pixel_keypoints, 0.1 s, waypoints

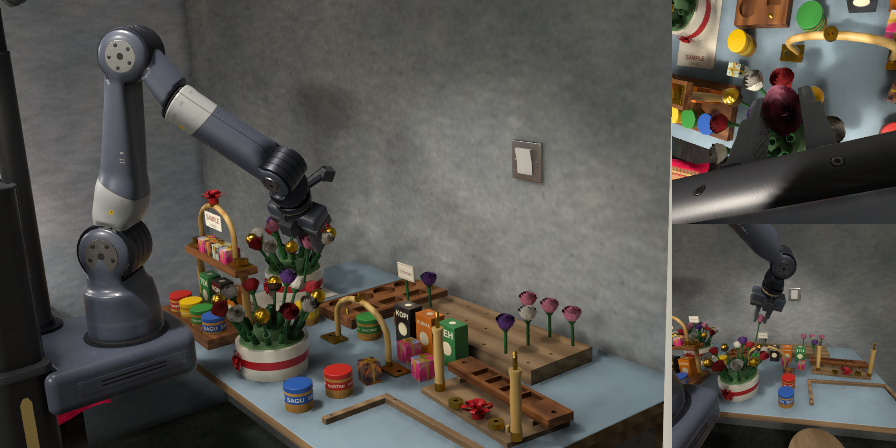R -52 36 1724, 19 59 79, 84 32 -44, 27. Base. Camera 1557, -7 -97 -25

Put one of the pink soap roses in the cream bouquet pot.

R448482500453531499471542500 B500500500
